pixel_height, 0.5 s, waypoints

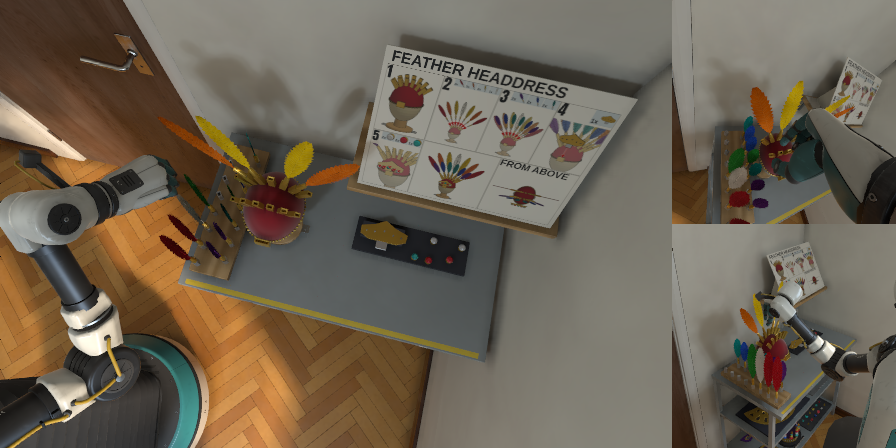R -318 744 298, 2 98 22, 75 -16 64, 12, tips 15 28 124, 15 66 125, 6 44 74, -10 41 65, -21 39 59. Base. Camera 1171, 1 96 28, 100 -1 0

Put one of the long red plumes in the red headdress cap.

R155245325520543528501t500500500i500500500m500500500r500500500l500500500 B500500500
